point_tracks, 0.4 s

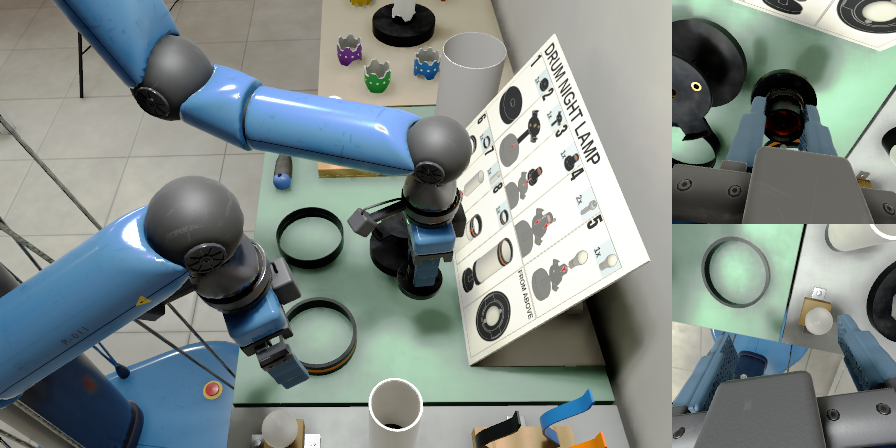R -64 123 610, 21 55 81, 37 72 -59, 94. L 120 59 772, 5 62 78, 9 78 -62, 33. Base. Camera 1554, -5 -62 -78
0: (240.1, 283.9, 0.513)
1: (262.8, 293.2, 0.643)
2: (294.0, 379.5, 0.576)
10: (427.5, 210.2, 0.678)
11: (424.0, 280.7, 0.755)
12: (416.7, 249.6, 0.789)
base: (0.000, 0.000, 0.000)

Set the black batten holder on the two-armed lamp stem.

0: (240.3, 283.8, 0.513)
1: (263.0, 293.1, 0.643)
2: (294.3, 379.4, 0.576)
10: (431.3, 143.3, 0.679)
11: (421.1, 211.1, 0.767)
12: (425.8, 200.3, 0.779)
